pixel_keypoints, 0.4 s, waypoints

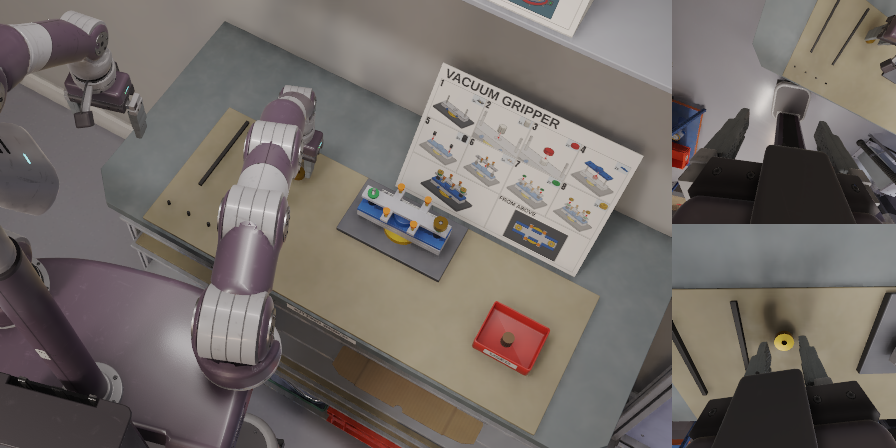R -81 -122 1851, -3 47 88, 94 32 -14, 41. L -386 -177 1503, -2 46 89, 97 23 -9, 94. Base. Camera 1627, 3 -47 -88

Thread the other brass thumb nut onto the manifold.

R462375512449415511475427511 L261283500
